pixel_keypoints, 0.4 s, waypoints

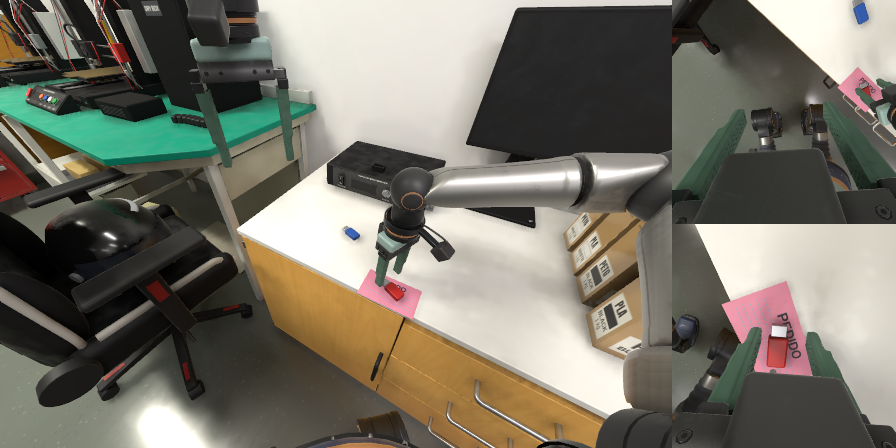R 118 112 522, 0 73 69, 81 -40 43, 46. L -117 -104 353, 0 75 66, 97 -16 18, 80. Camera 467, 0 -75 -66

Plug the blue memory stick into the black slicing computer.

R537470653514523654533507650 L400250500
